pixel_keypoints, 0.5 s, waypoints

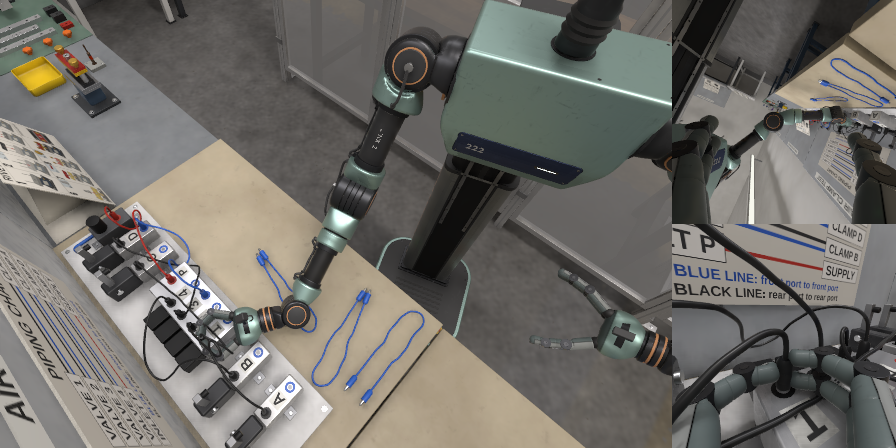R -323 271 856, -96 25 -16, -29 -87 40, 6, tips 0 -12 128, 12 12 131, -12 11 131. L 443 172 749, -76 -32 57, -46 88 -11, 126, tips 0 75 145, 12 -74 147, -12 -74 147. Base. Camera 1780, 2 -51 -86

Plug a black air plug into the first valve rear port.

R419649525370677529370665526t500515490i500483490m500483490 L783666500699672500727576500
